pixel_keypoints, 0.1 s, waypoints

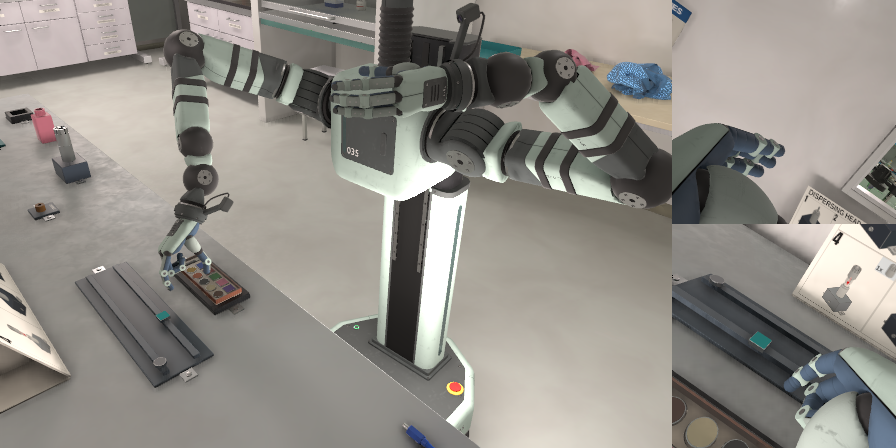R -292 108 1050, 26 94 24, -75 35 -57, 45, tips 13 0 101, 13 79 102, 5 37 62, -8 34 55. L 22 -183 673, -93 -15 33, 36 -47 81, 81, tips 13 10 103, 18 -89 104, 3 -89 105, -11 -90 102. Base. Camera 670, 0 -86 -52

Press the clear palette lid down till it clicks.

R334501506367576504341594507t499500500i500499500m500500499r500500500 L609295500 B500500500
